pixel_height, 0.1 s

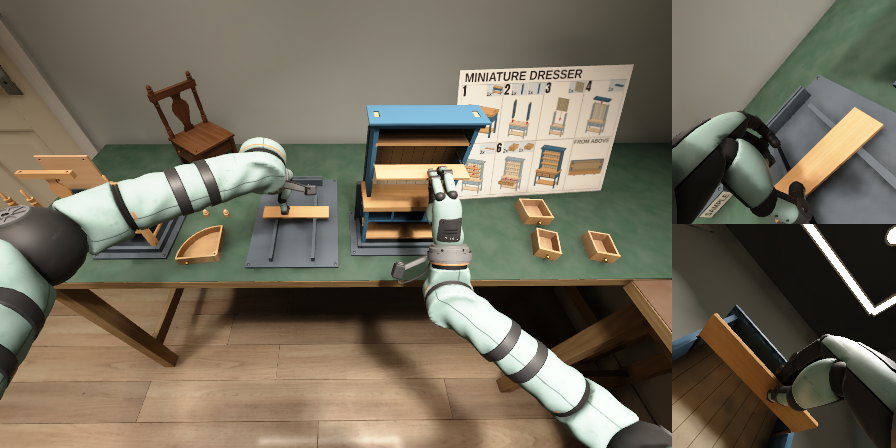R 165 311 375, 0 -9 100, -4 -100 -9, 0, tips 13 34 105, 18 47 105, 4 46 106. L -109 465 474, -1 100 0, 1 0 -100, 30, tips 13 -10 91, 13 -69 91, 5 -37 62. Base. Camera 522, 0 75 66, 100 0 0

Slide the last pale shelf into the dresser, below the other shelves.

R431175211500500500500t502516494i499491497m500493497 L288207037500501500500t500501500i500500500m500500500 B500500500
